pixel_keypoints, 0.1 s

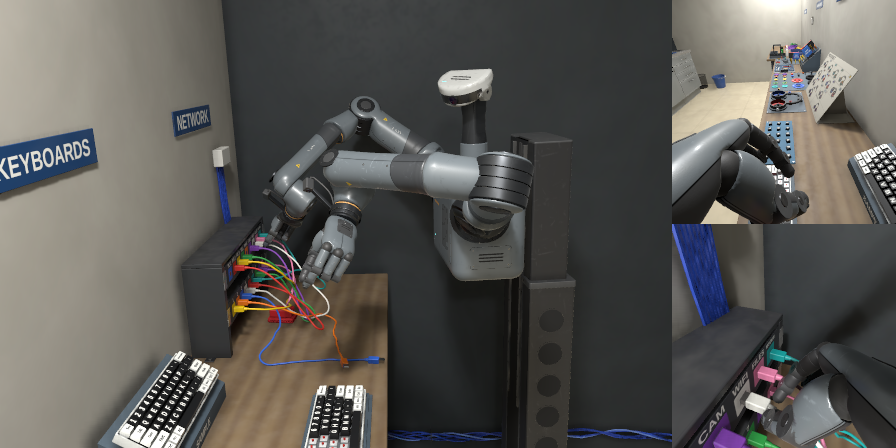R -191 56 1742, -50 83 26, 9 -25 96, 2, tips 26 35 123, 25 63 125, 6 44 75, -13 40 67. L -49 107 1142, -49 87 10, -21 -23 95, 9, tips 25 -29 124, 25 -65 124, 6 -43 75, -13 -40 67. Base. Camera 674, -5 -97 -25

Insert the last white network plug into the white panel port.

R453477498432530496435525501t501496499i500499499m500500500r500500500 L504501500t500500500i500499500r500500500 B500500500
